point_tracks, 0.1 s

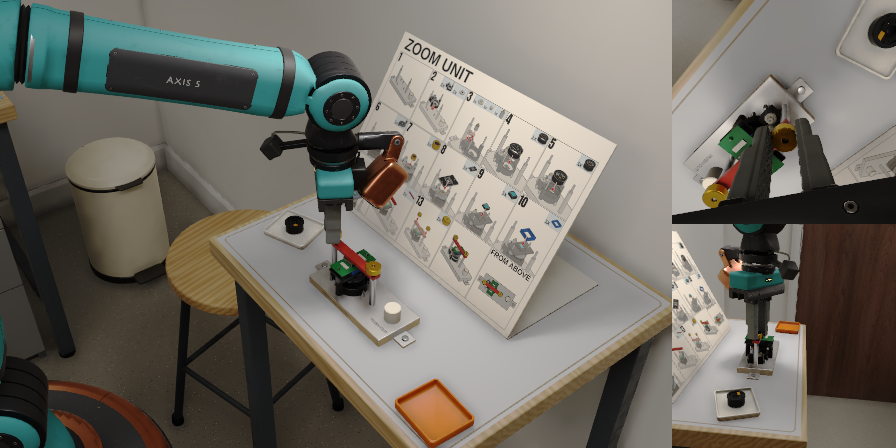R -6 8 1155, -1 79 61, -8 -61 79, 20. Camera 814, -1 -79 -62
0: (331.8, 158.8, 1.081)
1: (332.3, 236.9, 1.139)
2: (330.1, 219.8, 1.171)

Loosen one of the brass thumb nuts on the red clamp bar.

0: (334.1, 158.2, 1.081)
1: (339.8, 230.3, 1.149)
2: (330.4, 224.2, 1.161)
